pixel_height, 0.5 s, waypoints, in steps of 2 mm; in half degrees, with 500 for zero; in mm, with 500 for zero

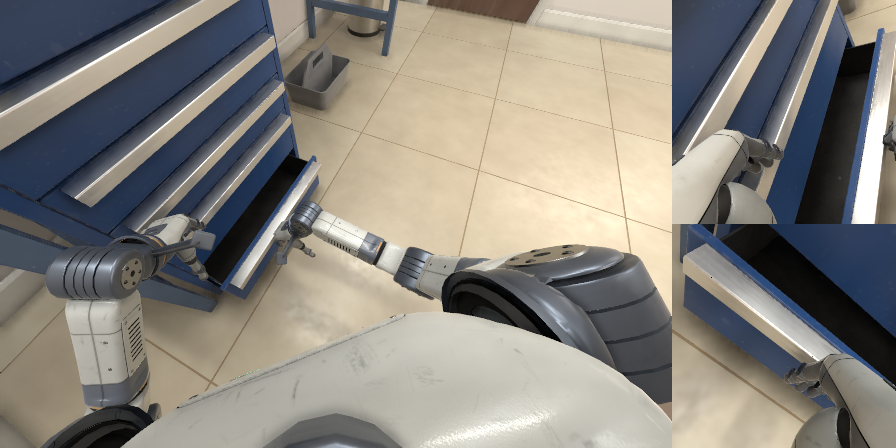R -125 652 256, 20 98 -10, -88 22 41, 96, tips 15 -12 123, 21 106 124, 3 106 125, -13 107 122, -28 104 102. L -287 445 172, 0 100 0, 34 0 -94, 96, tips 15 12 123, 21 -106 124, 4 -106 125, -13 -107 122, -28 -104 102. Camera 824, 0 89 46, 100 0 0

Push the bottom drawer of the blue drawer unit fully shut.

R271237086500500502500t500500500m501505498 L199248189
